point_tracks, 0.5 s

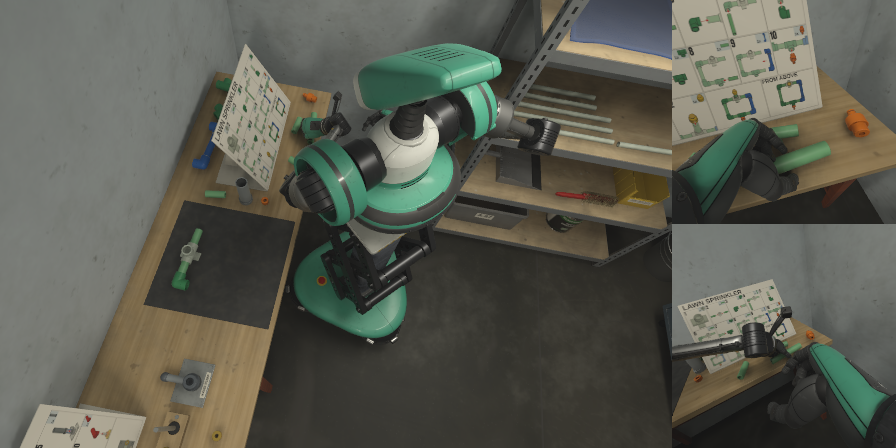R 121 -314 1437, -69 62 37, -57 -78 23, 30, tips 15 15 124, 15 78 126, 6 44 74, -10 40 66, -21 39 60. L -91 -375 1595, -2 -5 100, 100 9 2, 20, tips 15 -22 124, 15 -71 125, 6 -43 74, -10 -41 66, -21 -39 59. Base. Camera 1305, 7 -42 -90
0: (395.3, 108.8, 1.393)
1: (373.9, 138.7, 1.431)
2: (365.4, 128.2, 1.443)
3: (0.015, 0.015, 0.124)
4: (0.015, 0.078, 0.126)
5: (0.006, 0.044, 0.074)
6: (-0.010, 0.040, 0.066)
7: (-0.021, 0.039, 0.060)
10: (310.5, 120.5, 1.475)
11: (316.9, 127.3, 1.595)
12: (306.6, 126.3, 1.595)
13: (0.015, -0.022, 0.124)
14: (0.015, -0.071, 0.125)
15: (0.006, -0.043, 0.074)
16: (-0.010, -0.041, 0.066)
17: (-0.021, -0.039, 0.059)
base: (0.000, 0.000, 0.000)

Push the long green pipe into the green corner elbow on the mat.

5: (0.007, 0.043, 0.074)
10: (310.6, 120.5, 1.477)
11: (315.6, 127.0, 1.597)
12: (308.0, 126.3, 1.597)
13: (0.015, -0.029, 0.124)
14: (0.015, -0.063, 0.125)
15: (0.006, -0.044, 0.074)
16: (-0.010, -0.040, 0.066)
17: (-0.021, -0.039, 0.060)
